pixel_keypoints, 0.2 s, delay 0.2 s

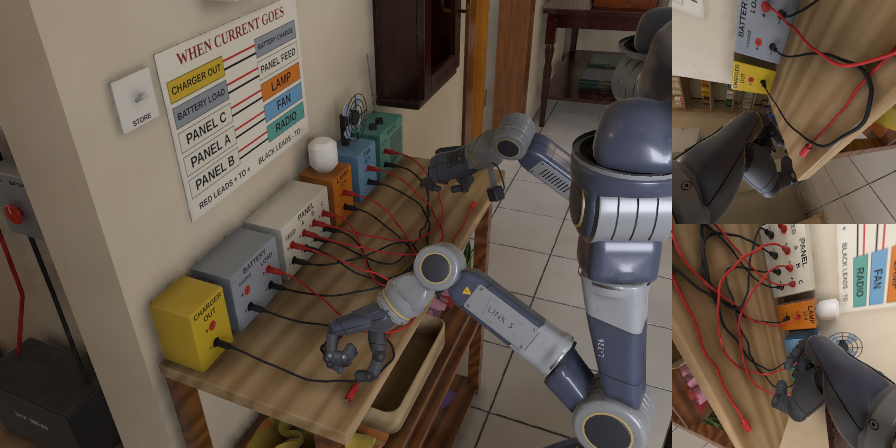R 238 -73 1352, 11 38 92, -99 -4 14, 9, tips 18 30 107, 18 64 107, 7 44 74, -10 40 66, -22 39 59. L 18 242 971, -19 98 4, 88 19 -43, 8, tips 18 -30 107, 18 -63 108, 6 -44 74, -10 -40 66, -21 -39 60. Base. Camera 757, -7 -85 -52

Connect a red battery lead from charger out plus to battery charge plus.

R627408554636449544626447547t500500500i500500500m500500500r500500500l500500500 L524619499519736498500727500t501500500i500501500m500500500r500500500l500500500 B500500500
